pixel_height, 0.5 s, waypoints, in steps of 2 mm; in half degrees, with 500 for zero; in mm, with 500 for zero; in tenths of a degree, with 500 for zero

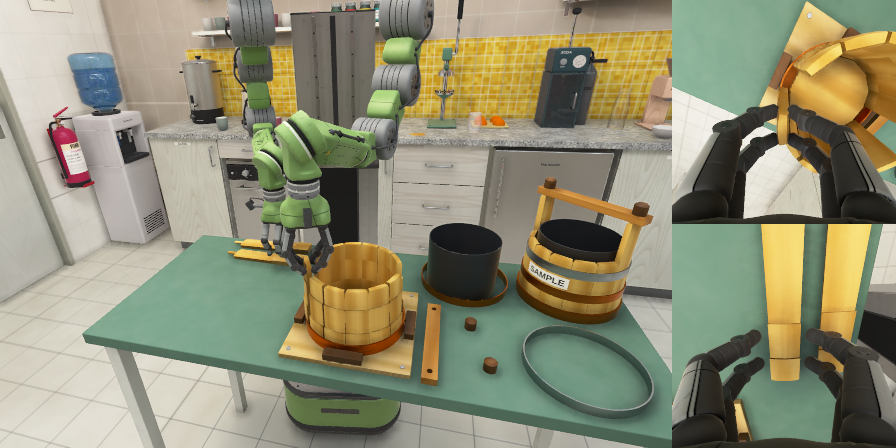R -179 519 956, 0 100 1, 28 -1 96, 49, tips 18 -32 146, 18 32 147, -18 32 146, -18 -32 147. L -71 397 656, -2 100 0, 98 2 19, 7, tips 19 10 147, 18 -12 147, -18 -12 146, -18 11 146. Base. Camera 1370, -2 43 90, 100 4 0

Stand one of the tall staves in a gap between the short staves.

R281252416500501499499t500500500i500500500m500499500r500500500 L311266482499500500493t500490496i500517493m500512495r500488495 B500500500
